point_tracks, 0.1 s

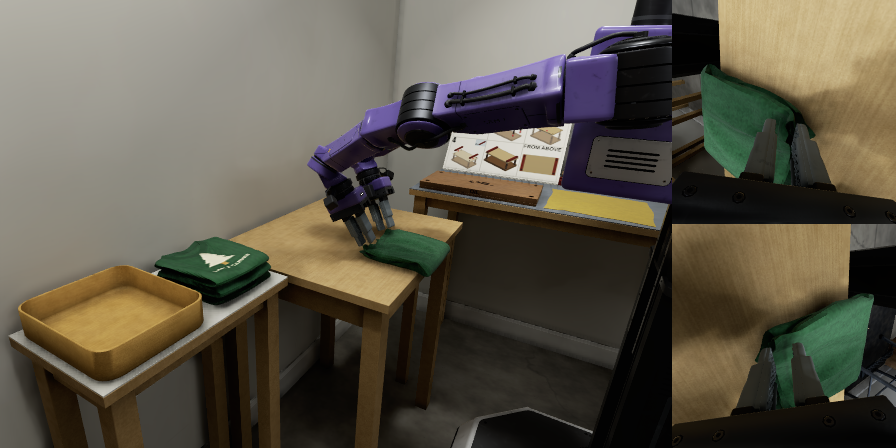R 135 1 1132, 32 95 -4, 78 -29 -56, 21. L 73 36 1029, 46 87 19, -77 29 57, 20. Base. Camera 1149, 4 -94 -34
0: (370.2, 182.1, 1.137)
1: (378.2, 225.5, 1.144)
2: (390.6, 221.3, 1.121)
10: (342.5, 195.0, 1.006)
11: (358.1, 239.6, 1.040)
12: (371.0, 235.3, 1.017)
base: (0.000, 0.000, 0.000)

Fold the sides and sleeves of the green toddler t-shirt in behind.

0: (370.2, 181.8, 1.137)
1: (377.8, 225.2, 1.144)
2: (390.3, 221.1, 1.121)
10: (342.5, 194.6, 1.006)
11: (357.7, 239.2, 1.040)
12: (370.7, 235.1, 1.018)
base: (0.000, 0.000, -0.001)
